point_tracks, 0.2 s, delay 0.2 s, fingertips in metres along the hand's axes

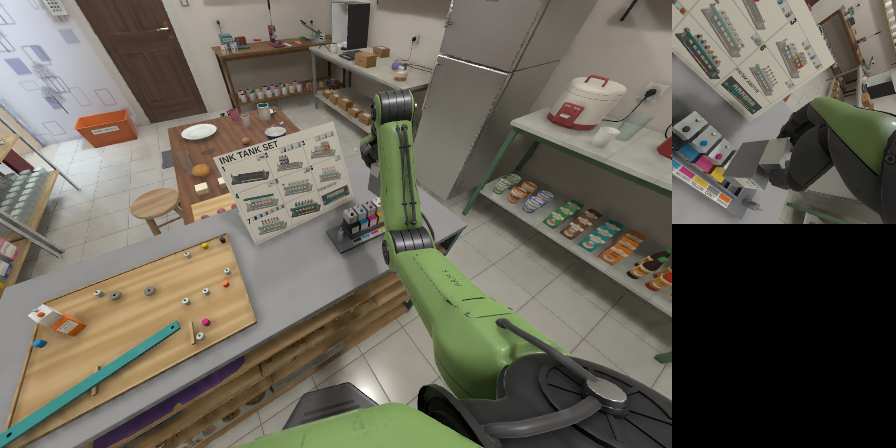R 127 -167 662, 39 56 73, -49 -54 68, 36, tips 15 22 124, 24 72 125, 6 73 125, -10 43 56. Base. Camera 623, 0 -66 -75
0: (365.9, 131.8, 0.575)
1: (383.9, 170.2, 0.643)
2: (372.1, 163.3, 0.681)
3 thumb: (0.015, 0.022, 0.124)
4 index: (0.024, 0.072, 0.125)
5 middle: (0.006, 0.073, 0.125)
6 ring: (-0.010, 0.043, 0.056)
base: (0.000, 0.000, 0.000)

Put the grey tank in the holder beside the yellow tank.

0: (367.7, 133.4, 0.579)
1: (384.0, 170.0, 0.653)
2: (375.5, 164.7, 0.680)
3 thumb: (0.017, 0.045, 0.118)
4 index: (0.022, 0.060, 0.122)
5 middle: (0.006, 0.063, 0.122)
base: (0.000, 0.000, -0.003)
